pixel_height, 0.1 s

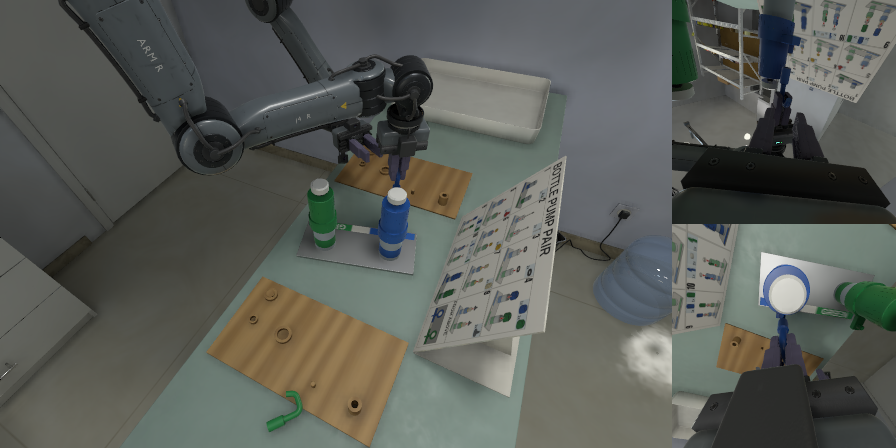R 116 504 580, -1 100 0, -99 -1 -13, 10. L 68 519 673, 47 -9 -88, 88 0 47, 28. Base. Camera 724, -3 76 65, 100 4 0

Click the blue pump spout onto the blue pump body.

R396177209500482499490
